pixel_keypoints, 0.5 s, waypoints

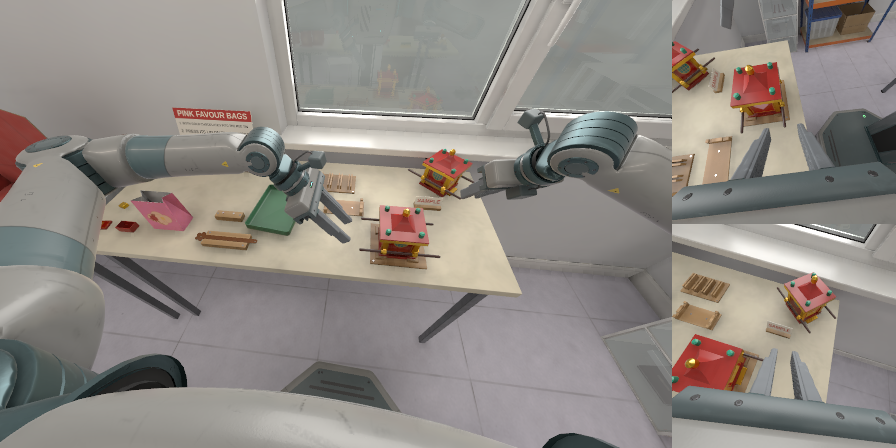R 347 -79 571, -3 12 99, 100 -4 4, 25. L 22 11 559, 61 56 56, -11 77 -63, 50. Base. Camera 571, 0 -64 -77

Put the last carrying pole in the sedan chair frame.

done
